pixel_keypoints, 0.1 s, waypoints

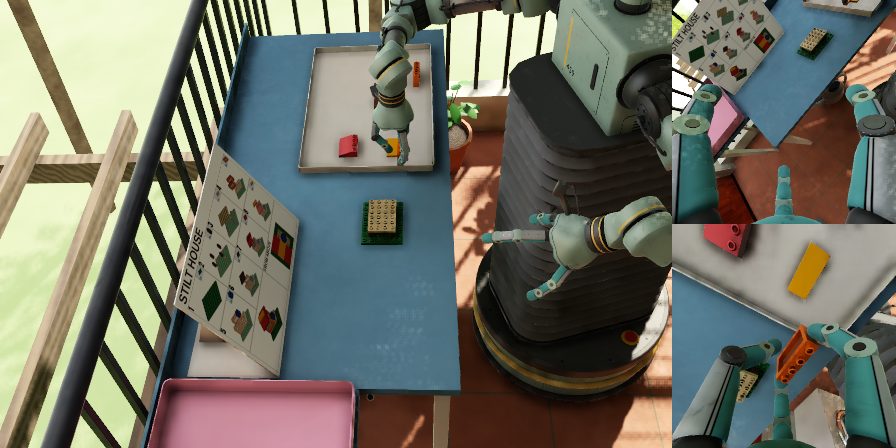R 141 -183 1785, 10 64 76, 99 0 -13, 46, tips 0 -12 147, 37 17 148, -37 17 148. L 327 47 1315, -61 18 77, 49 -68 55, 142, tips 0 82 147, 71 -41 147, -71 -41 147. Base. Camera 1332, -9 -65 -76

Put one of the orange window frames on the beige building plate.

R549382454539438456562438457i483498497m517497497 L740521500697492500666587500 B500500500
